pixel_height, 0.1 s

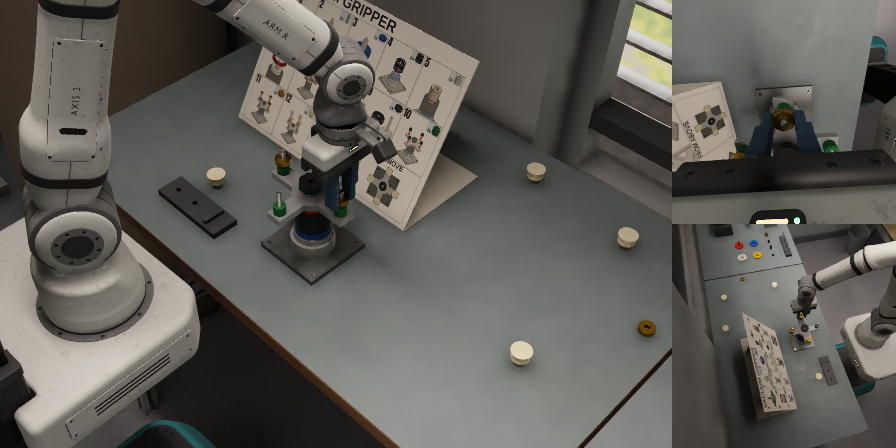R 3 912 962, -1 100 1, -70 0 -71, 24. Base. Camera 1068, 0 71 70, 100 0 0

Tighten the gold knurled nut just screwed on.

R340195156498555500489 B500500500
